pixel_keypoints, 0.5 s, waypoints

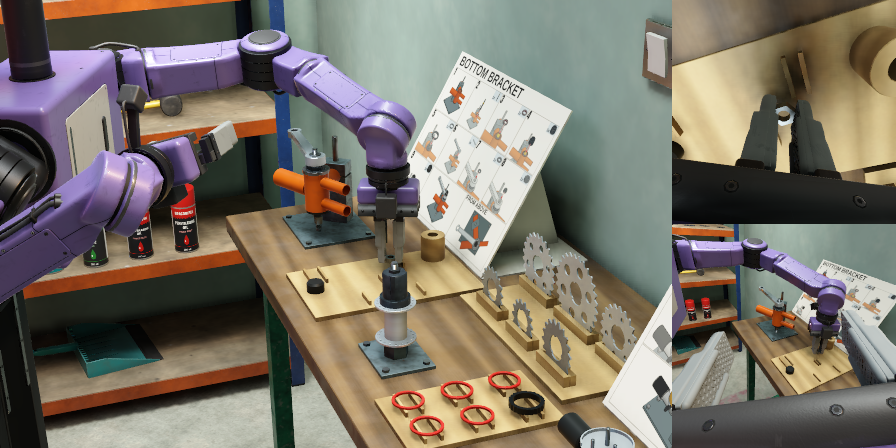R -179 -97 1373, 26 -32 91, 92 -21 -34, 94. L 89 47 1815, 5 92 38, 99 2 -16, 16. Camera 1645, -4 -92 -38

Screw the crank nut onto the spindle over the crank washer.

R313419500315396500394363500 L496285525504387529493391521
